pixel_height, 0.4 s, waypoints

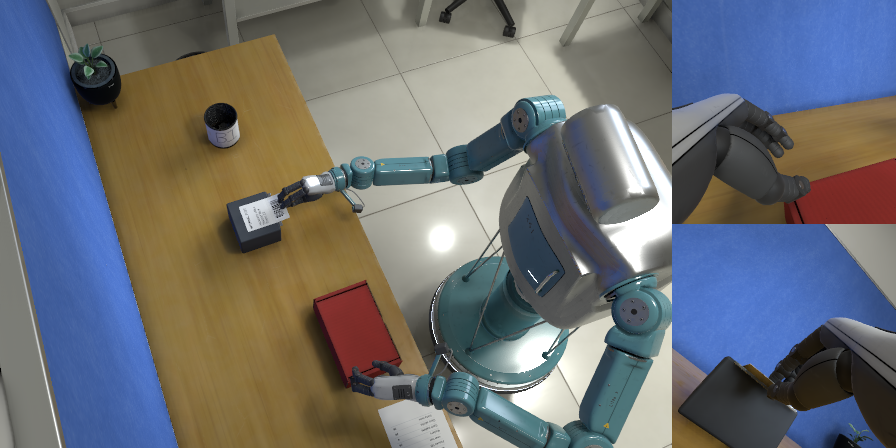R -42 1518 767, -81 50 -32, -46 -87 -19, 0, tips 15 42 124, 21 54 125, 4 55 125. L 154 1439 323, -43 73 54, 89 22 41, 35, tips 15 -22 125, 21 -72 125, 4 -72 125. Base. Camera 1600, 5 90 42, 100 -6 0

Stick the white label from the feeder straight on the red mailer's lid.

R290200091500500500500t501510496i500493497m500497499 L366368161500500500499t500500500i500501500m499500500 B500500500
